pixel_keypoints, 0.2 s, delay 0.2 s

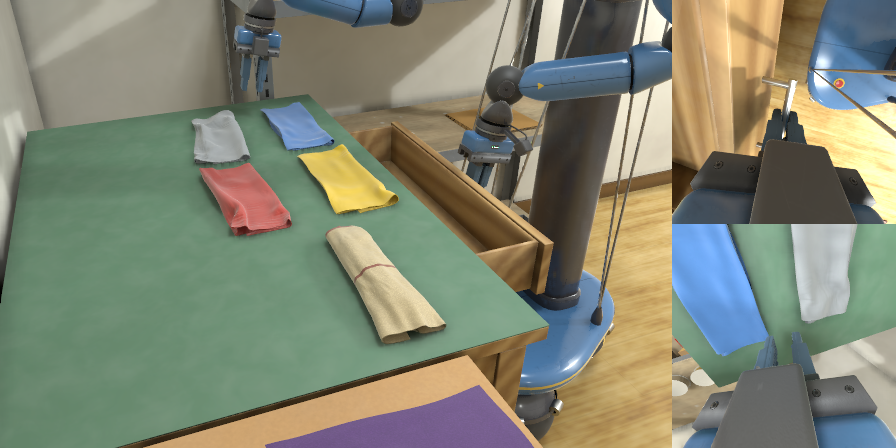R -191 -316 1413, -18 88 45, -94 -2 -35, 24. L 282 -68 1287, -19 88 43, 92 0 40, 10. Base. Camera 1312, -2 -86 -50

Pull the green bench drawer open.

R422211500425293500406289500 L657368503646450503639450506 B500500500
